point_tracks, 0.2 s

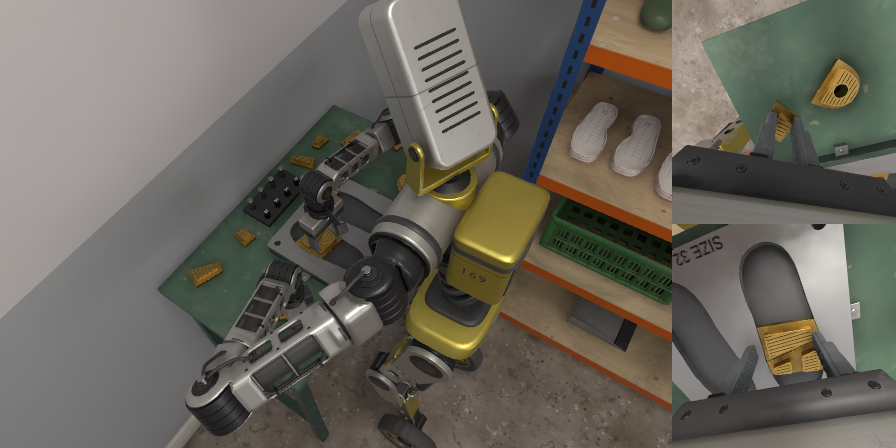R -26 32 1320, 9 55 83, -64 67 -38, 71. L -89 221 1196, 8 56 83, -41 -74 53, 20. Base. Camera 1169, -8 -56 -83
0: (319.6, 208.3, 1.221)
1: (336.2, 223.4, 1.338)
2: (313.2, 247.5, 1.303)
10: (289.1, 295.2, 1.096)
11: (293.9, 310.8, 1.206)
12: (300.1, 325.0, 1.185)
base: (0.000, 0.000, 0.000)

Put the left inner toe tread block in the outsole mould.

0: (328.6, 201.2, 1.229)
1: (341.6, 215.4, 1.349)
2: (324.4, 242.0, 1.308)
10: (289.3, 278.8, 1.106)
11: (292.8, 297.7, 1.213)
12: (301.5, 307.5, 1.198)
